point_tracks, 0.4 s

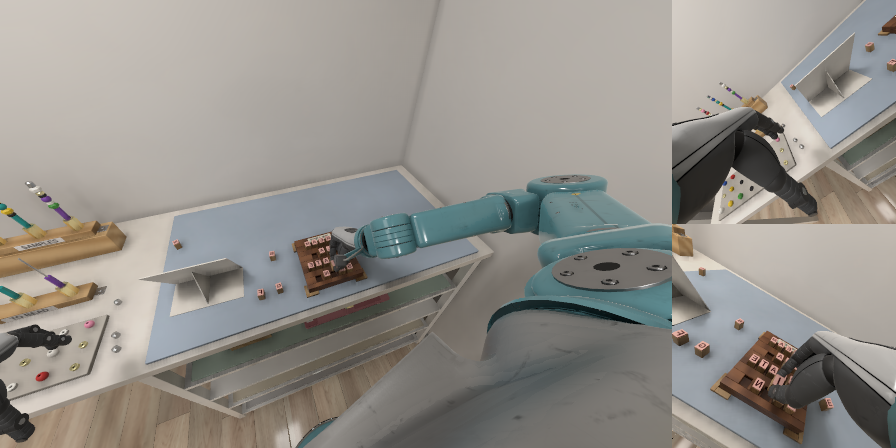R -2 95 574, -26 74 62, -33 -67 66, 5, tips 15 32 124, 16 59 125, 6 45 63. L -421 225 330, 0 71 70, 40 65 -65, 96, tips 15 12 123, 21 -106 124, 4 -106 125. Base. Head -35 45. Camera 553, 0 -71 -71
0: (348.2, 225.8, 0.499)
1: (335.9, 264.9, 0.566)
2: (332.6, 257.1, 0.582)
3: (0.015, 0.032, 0.124)
4: (0.016, 0.059, 0.125)
5: (0.006, 0.045, 0.063)
10: (-59.7, 354.4, 0.245)
11: (21.3, 430.1, 0.292)
12: (57.0, 340.6, 0.368)
13: (0.015, 0.012, 0.123)
14: (0.021, -0.106, 0.124)
15: (0.004, -0.106, 0.125)
base: (0.000, 0.000, 0.000)
head: (-0.611, 0.785)

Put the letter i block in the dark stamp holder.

0: (347.7, 228.1, 0.503)
1: (335.0, 266.2, 0.570)
2: (332.3, 260.0, 0.583)
3: (0.017, 0.047, 0.120)
4: (0.019, 0.044, 0.120)
10: (-59.8, 354.4, 0.245)
11: (21.3, 430.1, 0.292)
12: (57.0, 340.6, 0.367)
head: (-0.609, 0.785)
